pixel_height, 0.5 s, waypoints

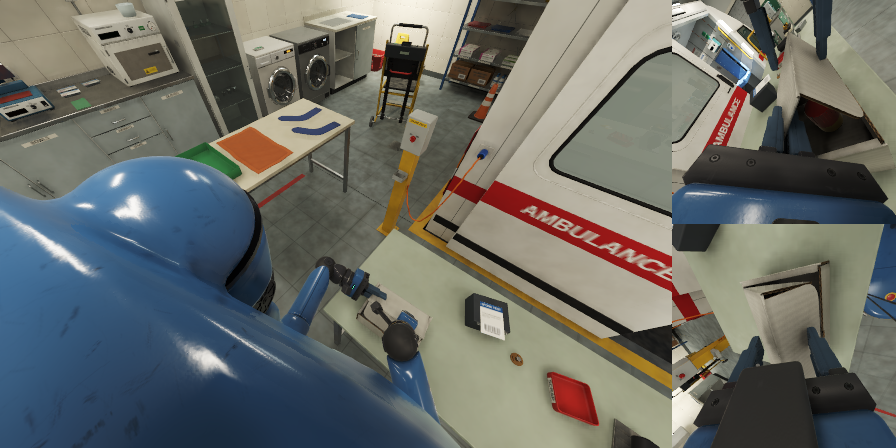R 208 759 172, 29 89 36, -55 46 -69, 64. L 160 781 266, 88 24 -41, -42 78 -46, 9. Base. Camera 920, 0 80 60, 100 0 0

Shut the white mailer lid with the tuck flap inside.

R401323159500500499499 L381297140498500499498 B500500500
